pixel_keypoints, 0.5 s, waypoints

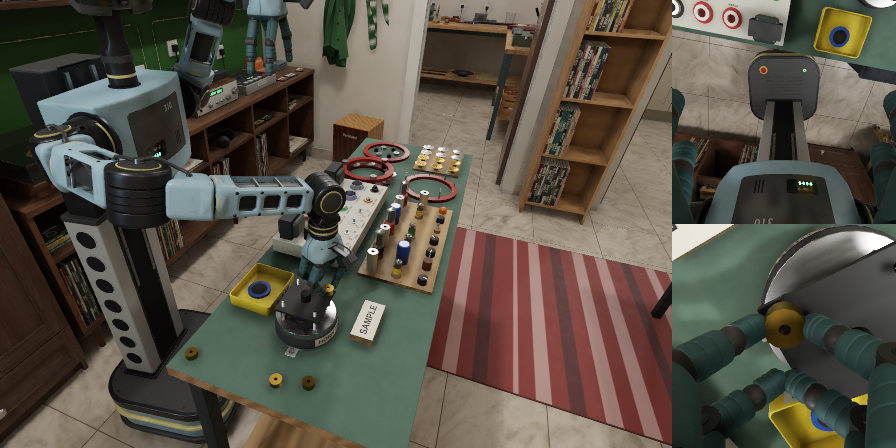R -29 128 843, -3 83 55, -73 37 -58, 17, tips 19 -16 130, 19 18 130, -19 6 127, -19 -5 126. L -134 -337 800, -3 83 56, -19 55 -82, 112, tips 19 66 131, 19 -66 131, -19 -66 131, -19 66 131. Base. Camera 680, 3 -83 -56

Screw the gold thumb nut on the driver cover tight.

R496517504500586486490582521t500514495i500478490m500490495r500510495 L431157500424266500445247500 B500500500
